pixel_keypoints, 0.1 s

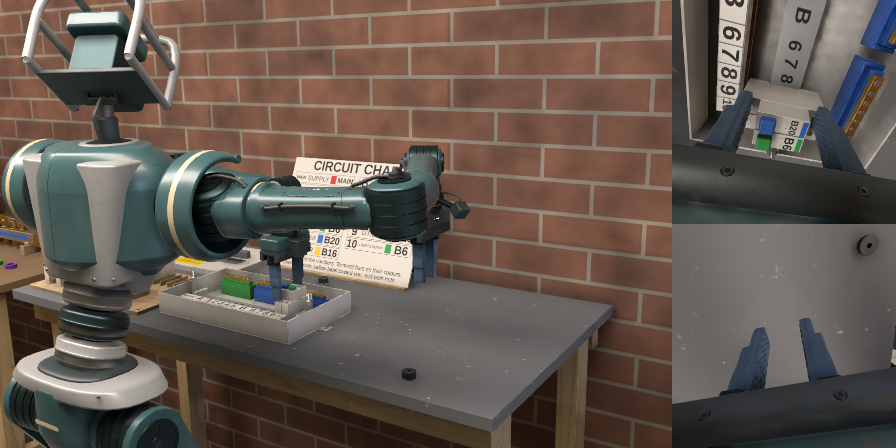R 166 92 1451, 3 97 23, -58 20 -79, 30. L -102 137 1631, 3 97 22, 58 -20 79, 58. Base. Camera 569, -3 -97 -23

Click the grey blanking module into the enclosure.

R587478500 L446495499
